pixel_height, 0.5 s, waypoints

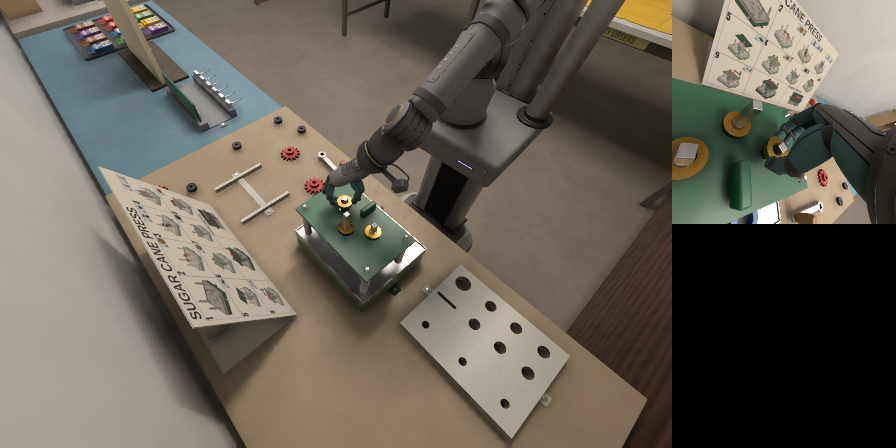R 13 534 412, 0 100 0, -100 0 1, 26, tips 12 17 104, 19 56 105, 4 56 105. Base. Camera 718, 0 83 55, 100 1 0

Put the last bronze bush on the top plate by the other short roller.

R342202176500500500486t502516497i499491497m500494498 B500500500
